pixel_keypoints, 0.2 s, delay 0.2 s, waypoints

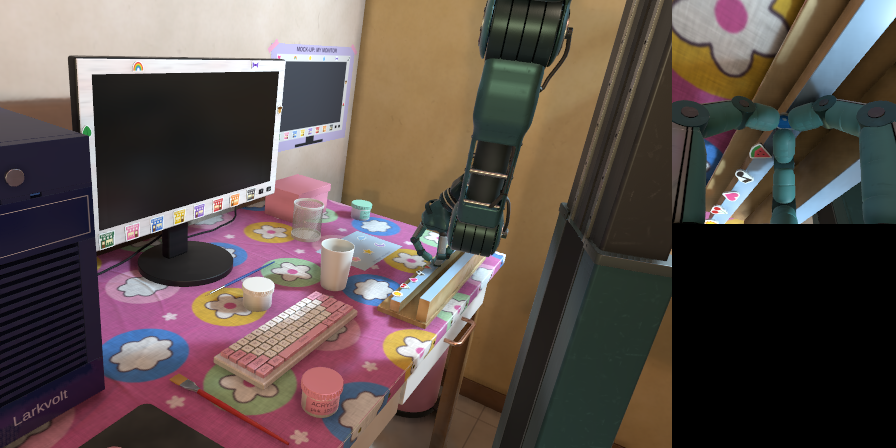R 239 94 1253, -11 92 36, 85 28 -45, 10, tips 0 -13 137, 11 7 137, -12 7 137. Base. Camera 548, 11 -93 -36

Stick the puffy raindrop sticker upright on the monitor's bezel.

R606479496593546494600550497t500503498i496498497m504498497 B501500500
